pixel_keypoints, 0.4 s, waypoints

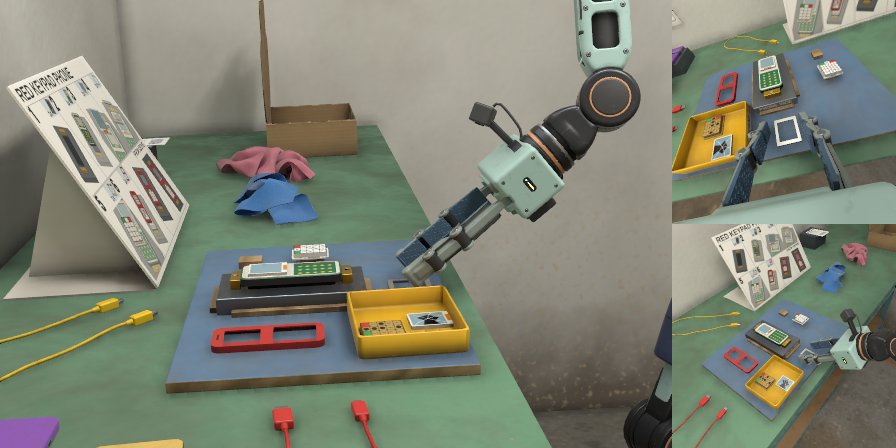R 98 42 1055, -75 65 14, -5 -27 96, 52. Camera 375, -4 -96 -27

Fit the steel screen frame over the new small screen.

R658464503585577504577549503
